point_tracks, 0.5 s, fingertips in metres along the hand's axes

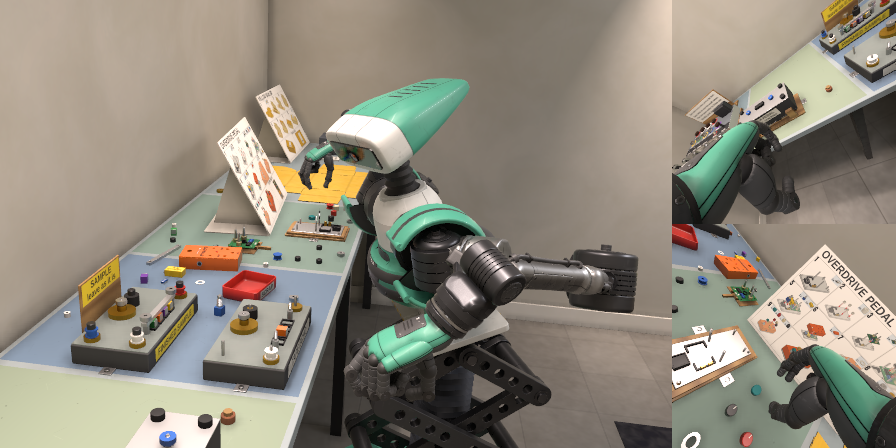R -57 -123 2050, -5 95 30, -95 5 -31, 38, tips 15 21 125, 24 73 126, 6 73 125, -10 40 66, -21 39 59. L 70 231 861, -6 95 32, 100 5 4, 23, tips 16 -20 107, 17 -73 108, 6 -43 74, -10 -40 66, -22 -39 60. Base. Camera 663, 5 -94 -33
0: (318.1, 144.8, 2.013)
1: (325.4, 182.8, 2.059)
2: (307.6, 183.4, 2.041)
3 thumb: (0.015, 0.021, 0.125)
4 index: (0.024, 0.073, 0.126)
5 middle: (0.006, 0.073, 0.125)
6 ring: (-0.010, 0.040, 0.066)
7 little: (-0.021, 0.039, 0.059)
10: (396.9, 318.1, 0.823)
11: (405.3, 401.8, 0.862)
12: (372.0, 400.6, 0.861)
13 thumb: (0.016, -0.020, 0.107)
14 index: (0.017, -0.073, 0.108)
15 middle: (0.006, -0.043, 0.074)
16 ring: (-0.010, -0.040, 0.066)
17 little: (-0.022, -0.039, 0.060)
base: (0.000, 0.000, 0.000)

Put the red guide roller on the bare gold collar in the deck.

0: (332.0, 148.6, 2.114)
1: (338.8, 184.4, 2.163)
2: (322.1, 185.4, 2.143)
10: (396.6, 318.5, 0.823)
11: (405.0, 402.2, 0.863)
12: (372.0, 401.0, 0.861)
14 index: (0.016, -0.074, 0.108)
15 middle: (0.006, -0.044, 0.074)
17 little: (-0.021, -0.039, 0.060)
